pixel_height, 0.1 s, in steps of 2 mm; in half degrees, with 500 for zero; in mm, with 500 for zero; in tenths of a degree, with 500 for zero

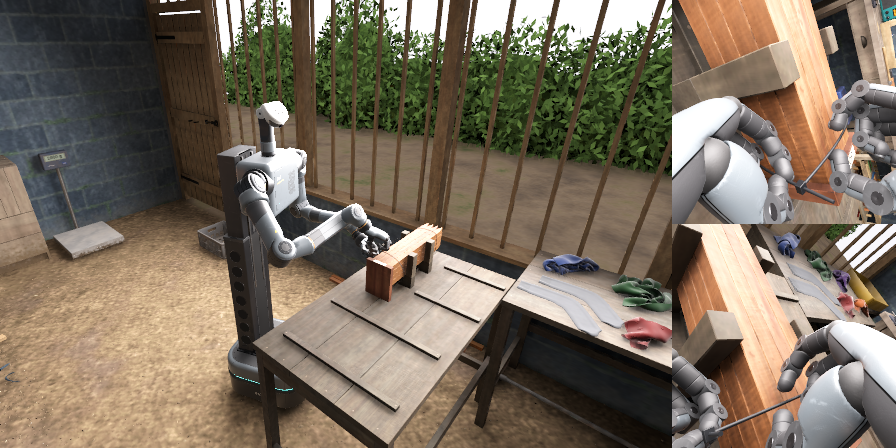R 193 842 1437, 9 99 -8, 100 -9 -1, 7, tips 17 30 108, 25 62 109, 6 44 75, -13 40 67. L 147 870 1470, -16 -2 -99, -79 -60 14, 0, tips 15 -41 107, 24 -48 108, 6 -45 63, -14 -43 57. Base. Camera 1815, 0 44 90, 100 0 0

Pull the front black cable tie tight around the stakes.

R379251487500500500495t500504500i499496500m500500500r500500500 L368253473t503493497i499507495m500500500r500500499 B500500500
